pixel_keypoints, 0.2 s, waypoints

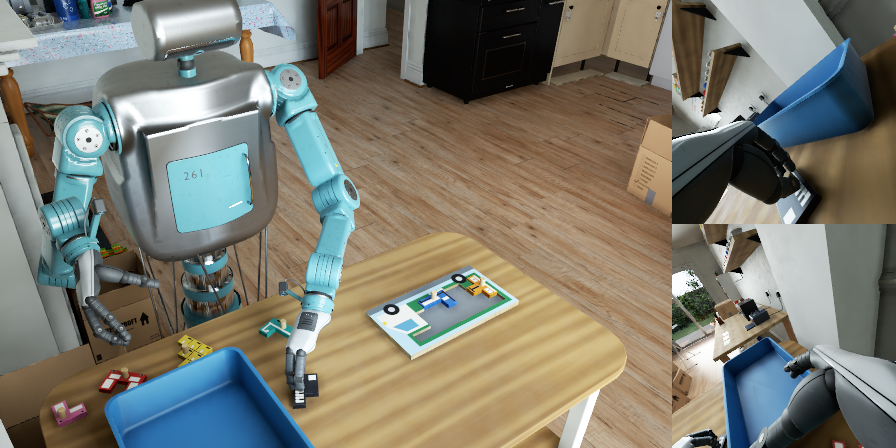R -345 149 1030, 85 48 22, -22 70 -67, 96, tips 15 -12 123, 21 106 124, 4 106 125. L -75 304 1143, -9 97 23, 19 -21 96, 8, tips 15 -34 124, 21 -56 125, 4 -58 125. Base. Camera 1706, 0 -84 -54

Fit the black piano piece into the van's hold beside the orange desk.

L465644498462725494460732501t500496499i500503499m500503499
